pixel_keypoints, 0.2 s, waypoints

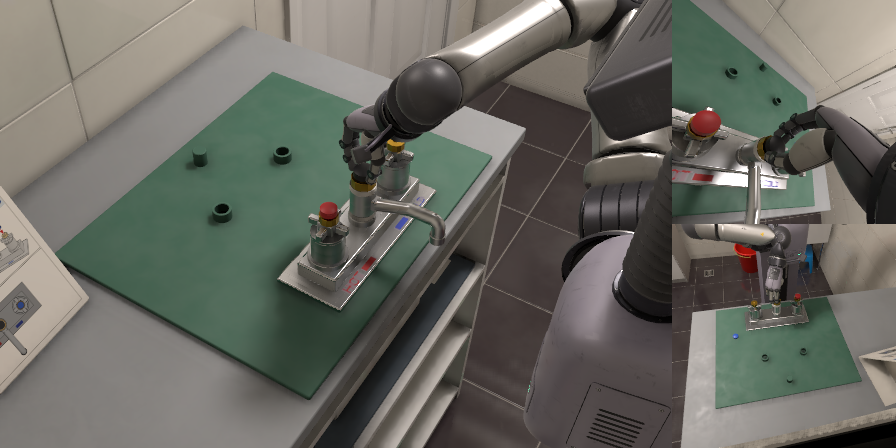R 36 -71 1035, -1 71 71, -53 -61 60, 20, tips 13 22 104, 19 55 105, 5 55 105, -8 34 52. Camera 815, 1 -70 -71

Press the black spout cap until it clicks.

R530300498532423502521406494t501514496i500494498m500494498r500500498
